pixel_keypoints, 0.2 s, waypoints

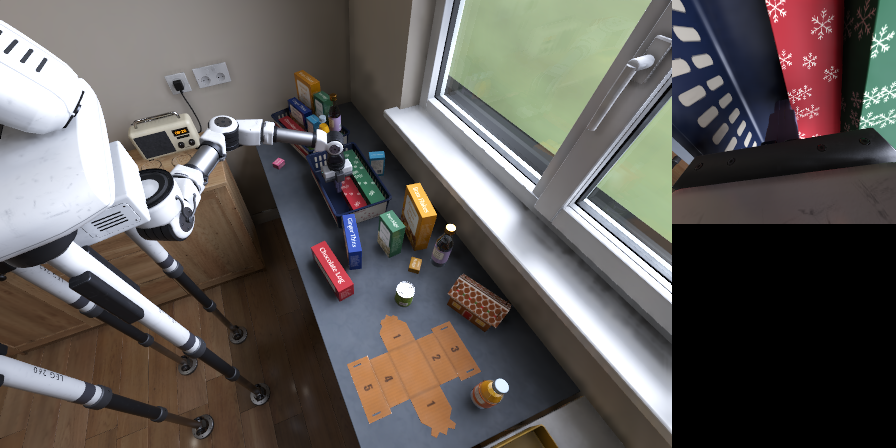R 9 -142 1244, 7 62 78, 93 -31 17, 0. Base. Camera 921, -6 -62 -78

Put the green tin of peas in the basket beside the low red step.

R499405484499441485504439485 B500500500
